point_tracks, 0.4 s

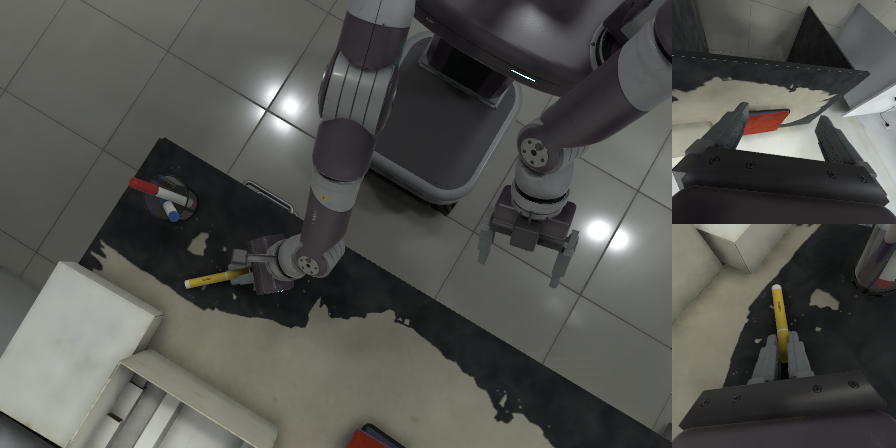R -180 91 980, -69 22 69, -20 -97 11, 16. L 271 59 777, 7 70 71, 87 30 -39, 94. Camera 1004, 0 -9 -100
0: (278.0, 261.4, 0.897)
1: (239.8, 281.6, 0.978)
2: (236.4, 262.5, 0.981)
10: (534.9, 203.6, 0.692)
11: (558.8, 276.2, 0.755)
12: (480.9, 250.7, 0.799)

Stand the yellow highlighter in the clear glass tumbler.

0: (277.1, 261.1, 0.888)
1: (237.9, 277.3, 0.970)
2: (235.9, 266.6, 0.972)
10: (534.9, 203.7, 0.692)
11: (558.8, 276.3, 0.755)
12: (480.9, 250.7, 0.799)
